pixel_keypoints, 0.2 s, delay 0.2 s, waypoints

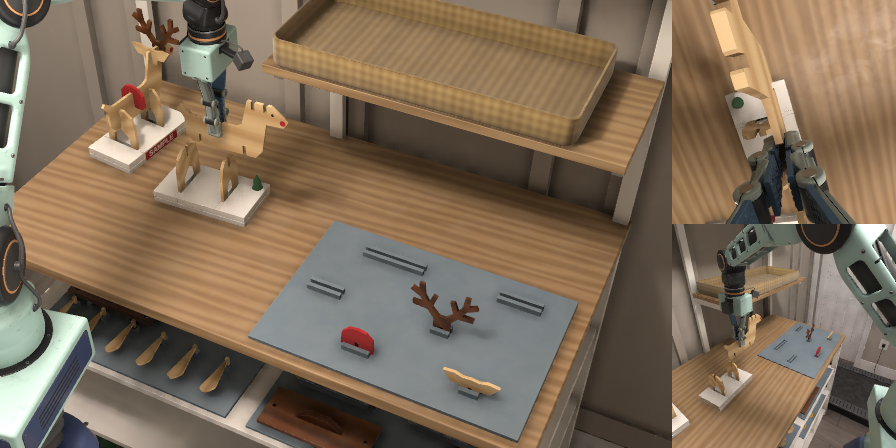R -212 -178 1764, 1 74 67, -41 61 -67, 5. Base. Camera 2085, 0 -75 -67

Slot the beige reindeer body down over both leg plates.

R357265543367342540361350542 B500500500
